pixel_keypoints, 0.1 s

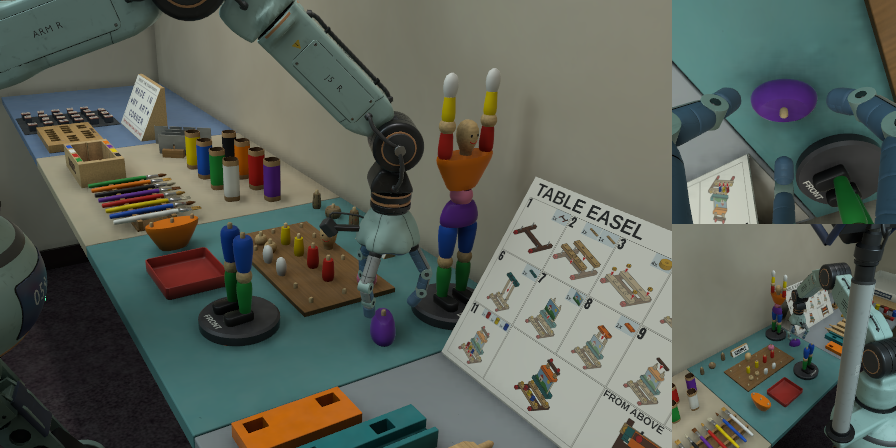R 74 113 1057, -4 92 40, 51 -32 80, 74, tips 0 -45 147, 39 23 147, -39 22 147. Base. Camera 593, 2 -92 -40

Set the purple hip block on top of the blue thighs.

R549510504531631506557597501t500505500i496497500m505497500 B500500500
